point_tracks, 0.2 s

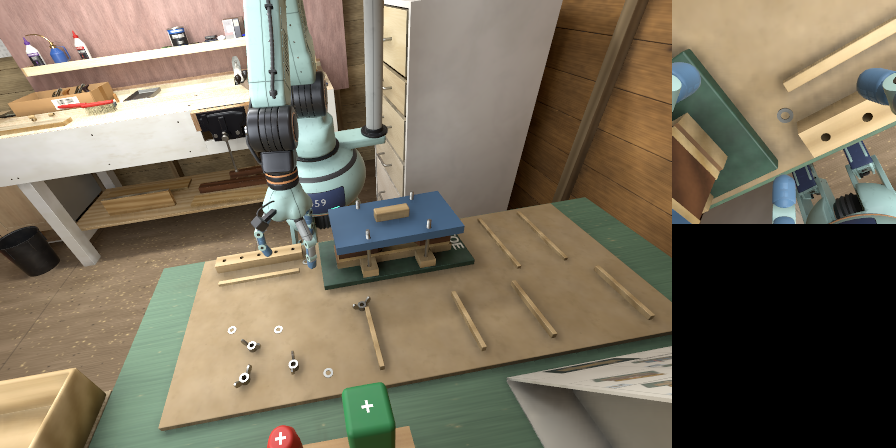R -86 49 676, 8 83 55, -59 -41 70, 103, tips 0 -64 147, 49 29 147, -50 29 147. Base. Camera 522, -11 -79 -61
0: (285.2, 196.3, 0.610)
1: (309.7, 260.3, 0.633)
2: (280.8, 233.6, 0.719)
3: (0.000, -0.064, 0.147)
4: (0.049, 0.029, 0.147)
5: (-0.050, 0.029, 0.147)
base: (0.000, 0.000, 0.000)

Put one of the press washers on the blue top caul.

0: (288.6, 196.2, 0.624)
1: (311.6, 255.3, 0.658)
2: (287.4, 232.5, 0.730)
3: (0.000, -0.056, 0.147)
4: (0.039, 0.023, 0.147)
5: (-0.040, 0.023, 0.147)
